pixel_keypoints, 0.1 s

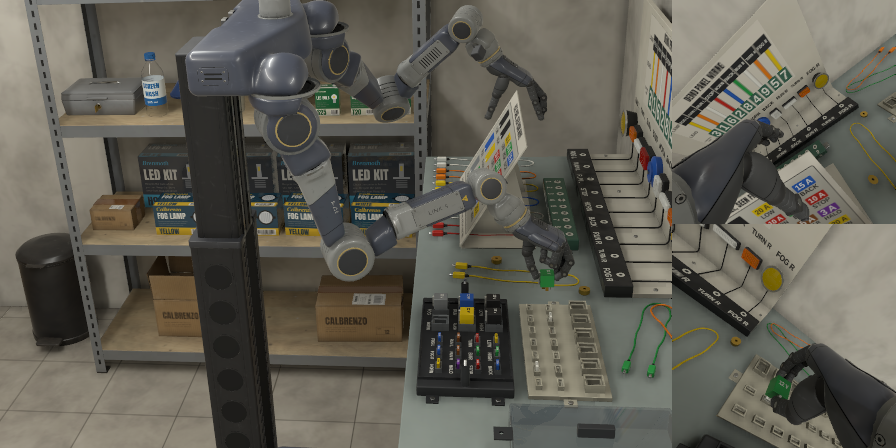R 430 100 1901, 11 90 43, 99 -5 -16, 25, tips 15 27 124, 23 67 125, 6 67 125, -10 42 56, -22 42 51. L 409 -251 2129, 5 90 43, -99 -1 14, 96, tips 15 12 123, 21 -106 124, 4 -106 125, -13 -107 122, -28 -104 102. Base. Camera 1035, -5 -90 -43

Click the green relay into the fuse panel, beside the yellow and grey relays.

R680497496673577496689576497t502525492i498486496m500489496r499500501l501499501 L678260500651336500702336500 B500500500
